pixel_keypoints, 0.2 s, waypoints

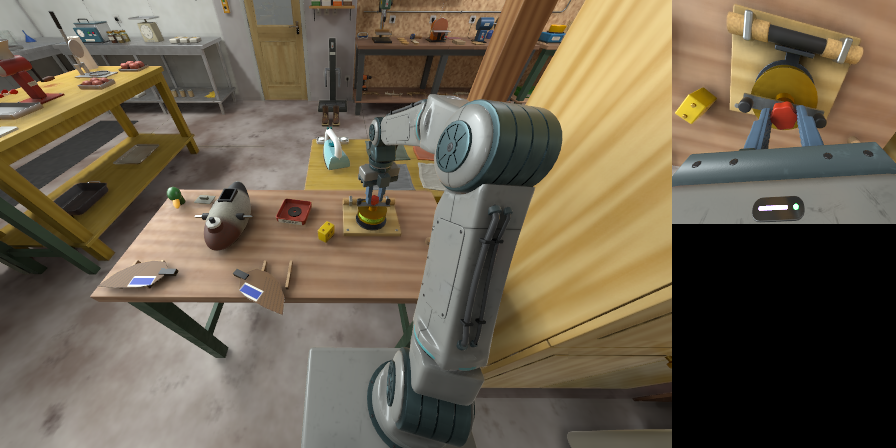R 126 -84 738, -1 69 73, 95 -21 21, 31. Camera 601, 0 -68 -73

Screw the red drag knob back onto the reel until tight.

R543413500527464498547457504
